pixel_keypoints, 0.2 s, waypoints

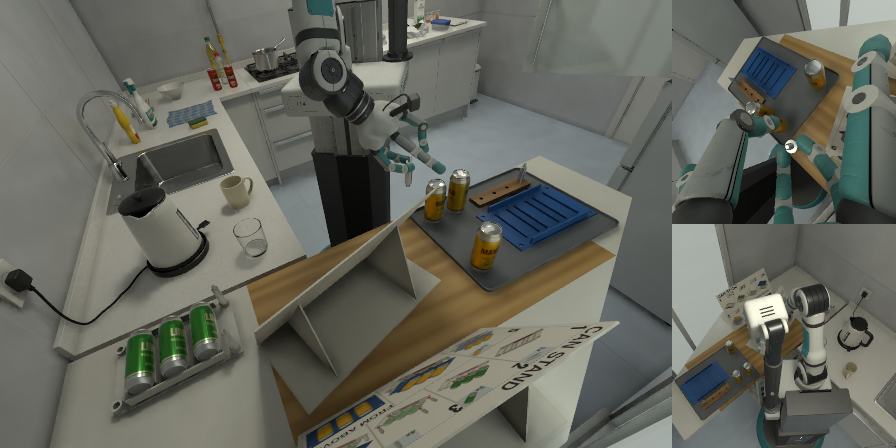R 168 -147 651, 76 45 47, -65 59 48, 31, tips 0 -23 147, 109 -35 132, 14 19 147, -14 19 147, -113 -37 129. Camera 637, -13 -73 -67

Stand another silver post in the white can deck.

R514361478563402477548422475t500500500i504499496m496500498r504499499l500500500
